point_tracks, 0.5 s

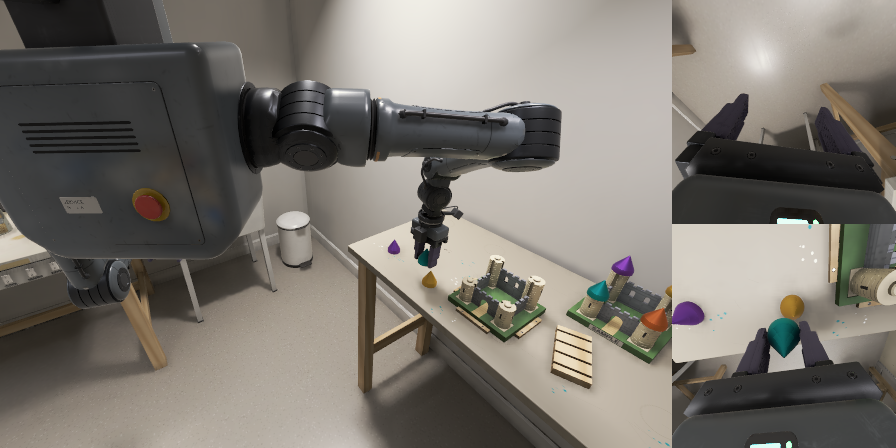R 263 102 928, 4 86 51, 53 41 -74, 43. L -597 115 1103, 3 86 51, -100 0 6, 94. Base. Camera 1515, -3 -86 -51
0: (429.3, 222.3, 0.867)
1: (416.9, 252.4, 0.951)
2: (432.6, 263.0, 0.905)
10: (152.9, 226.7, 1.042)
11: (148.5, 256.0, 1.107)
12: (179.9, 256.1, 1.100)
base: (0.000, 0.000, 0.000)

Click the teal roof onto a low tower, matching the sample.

0: (469.1, 226.6, 0.790)
1: (453.1, 259.8, 0.870)
2: (469.3, 269.9, 0.831)
10: (153.0, 226.6, 1.042)
11: (148.4, 255.9, 1.107)
12: (179.9, 256.1, 1.100)
